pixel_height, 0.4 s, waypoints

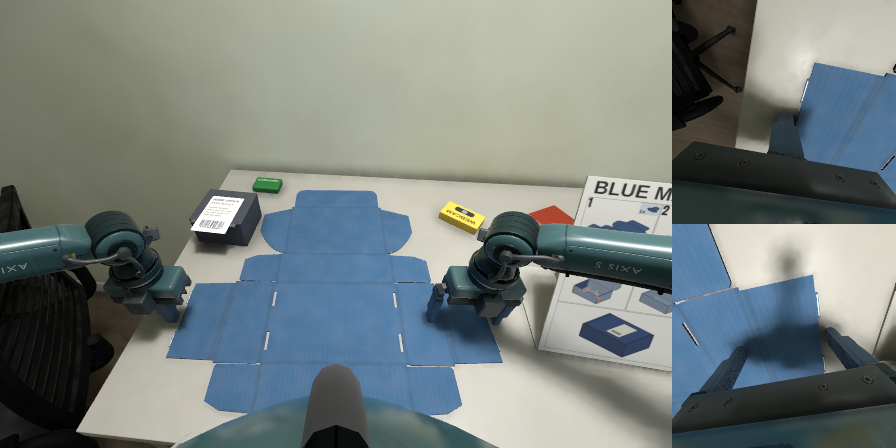R 236 519 290, -3 100 0, 100 3 -2, 110. L -307 521 295, 0 100 0, 100 0 -3, 0. Base. Head 0 44. Camera 533, 0 70 72, 100 0 0

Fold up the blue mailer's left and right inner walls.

R457313020500499502500 L175313017500500499500 B500500500
